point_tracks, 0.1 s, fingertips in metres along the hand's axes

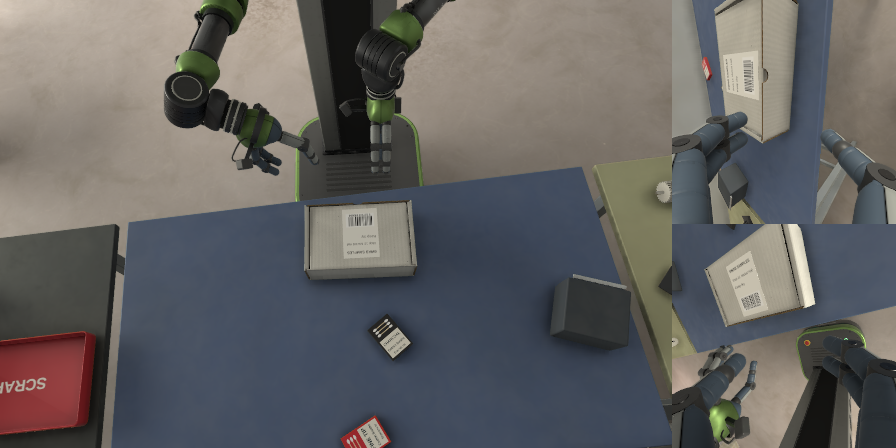R -87 -124 940, 51 42 75, -84 6 53, 79, tips 0 -49 146, 12 48 147, -12 48 147. L 97 -141 1021, 4 90 44, 8 -44 89, 76, tips 0 47 146, 12 -45 147, -12 -45 147. Base. Camera 1016, -8 -37 -92
0: (253.8, 127.0, 0.849)
1: (312.0, 157.9, 0.913)
2: (272.7, 164.3, 0.966)
3 thumb: (0.000, -0.049, 0.146)
4 index: (0.012, 0.048, 0.147)
5 middle: (-0.012, 0.048, 0.147)
10: (379.8, 103.2, 0.969)
11: (379.4, 152.0, 1.064)
12: (379.7, 165.9, 0.979)
13 thumb: (0.000, 0.047, 0.146)
14 index: (0.012, -0.045, 0.147)
15 middle: (-0.012, -0.045, 0.147)
base: (0.000, 0.000, 0.000)

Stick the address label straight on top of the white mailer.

0: (253.7, 127.1, 0.849)
1: (312.0, 158.0, 0.913)
2: (272.5, 164.5, 0.966)
10: (401.3, 83.1, 0.927)
11: (397.6, 133.3, 1.029)
12: (397.3, 149.3, 0.943)
13 thumb: (0.000, 0.049, 0.146)
14 index: (0.012, -0.048, 0.147)
15 middle: (-0.012, -0.048, 0.147)
